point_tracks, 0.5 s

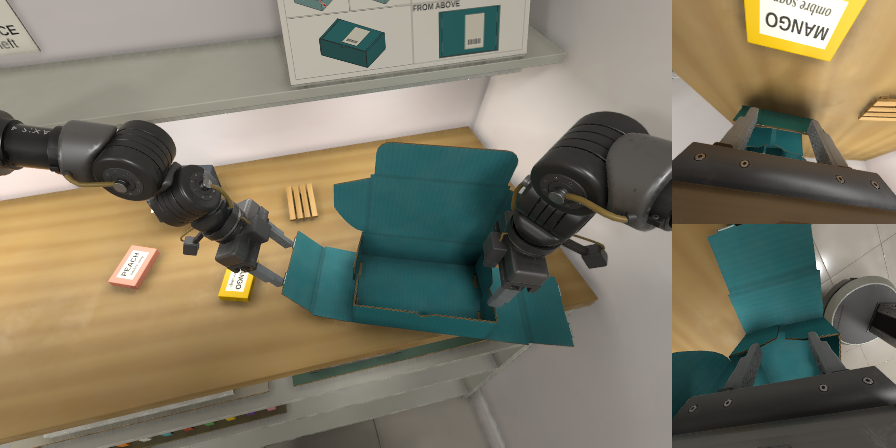R 268 96 593, -2 60 80, -15 79 -59, 65. L -99 68 639, 56 52 64, 9 -81 58, 70. Base. Camera 1471, -2 -62 -79
0: (525.3, 240.1, 0.497)
1: (490.0, 258.3, 0.618)
2: (495.8, 302.8, 0.568)
10: (231.3, 226.6, 0.561)
11: (284.9, 239.5, 0.665)
12: (276.3, 282.5, 0.613)
base: (0.000, 0.000, 0.000)

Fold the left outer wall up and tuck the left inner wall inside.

0: (522.8, 245.4, 0.508)
1: (488.4, 262.9, 0.630)
2: (494.2, 307.0, 0.578)
10: (236.7, 234.2, 0.567)
11: (304.7, 239.7, 0.641)
12: (281.7, 284.1, 0.630)
